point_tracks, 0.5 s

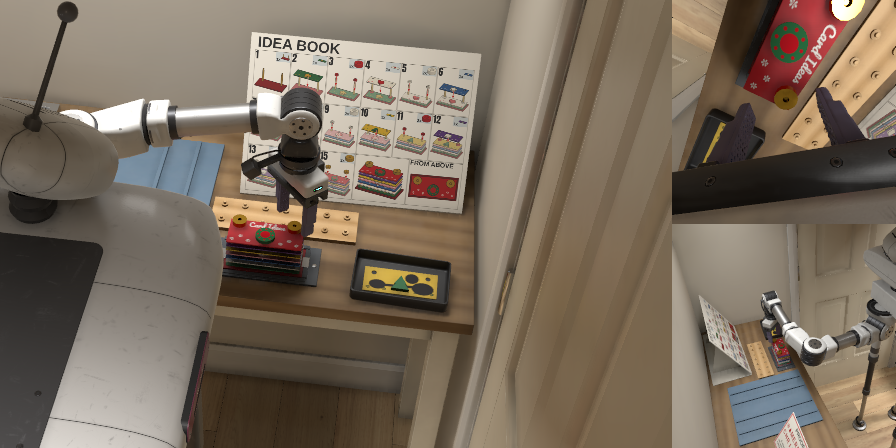R -70 -13 1924, -7 72 69, -60 -58 55, 62. Base. Camera 1434, 7 -72 -69
0: (297.4, 162.5, 1.842)
1: (308.1, 229.6, 1.901)
2: (280.5, 202.0, 1.947)
base: (0.000, 0.000, 0.000)

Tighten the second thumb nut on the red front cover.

0: (298.2, 133.9, 1.765)
1: (312.4, 207.8, 1.820)
2: (277.5, 173.6, 1.875)
